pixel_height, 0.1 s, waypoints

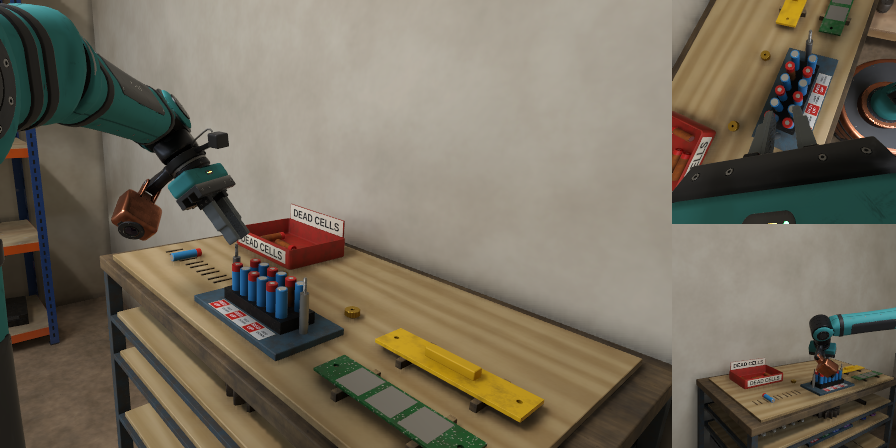R -156 233 774, 60 78 -17, -28 0 -96, 25. Base. Camera 377, 1 26 97, 100 -5 0

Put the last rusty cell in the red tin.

R260237146510529522500 B500500500
